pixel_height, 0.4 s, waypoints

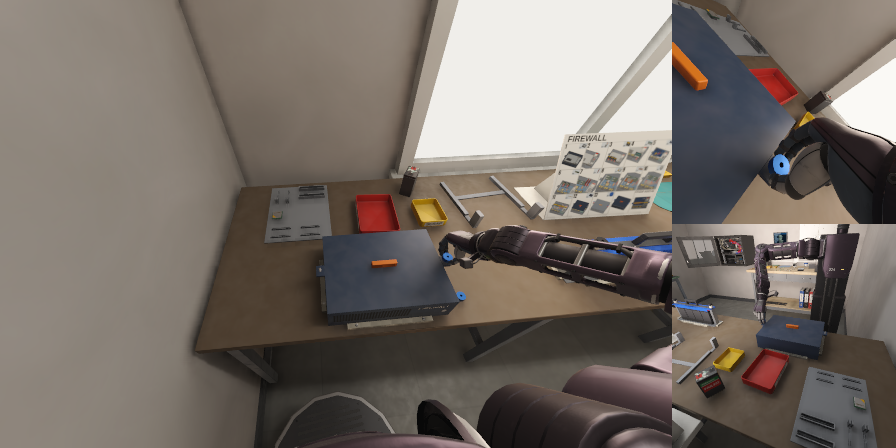R 308 538 361, 0 100 0, -23 0 97, 18, tips 11 24 104, 20 55 105, 5 54 105, -8 34 49, -18 33 44. Base. Head -12 48. Camera 643, 0 74 67, 100 0 0

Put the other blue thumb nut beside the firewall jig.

R447256108500501500485t503512497i499492498m499493497r500501499l500501499 B500500500
